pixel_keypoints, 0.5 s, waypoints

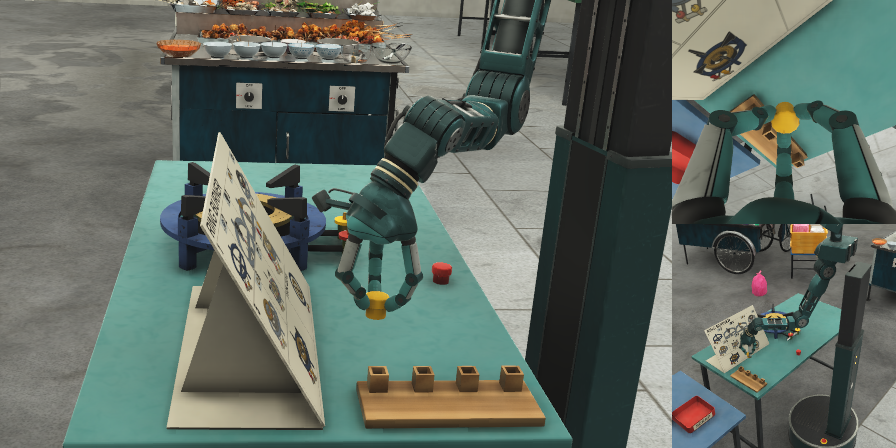R 54 99 1217, -5 94 34, 85 -14 51, 25, tips 0 -19 151, 19 11 152, -19 11 151. Base. Camera 614, 5 -94 -34

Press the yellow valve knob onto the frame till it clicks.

R537471527517596528549588525t500536474i456475458m543476460 B500500500
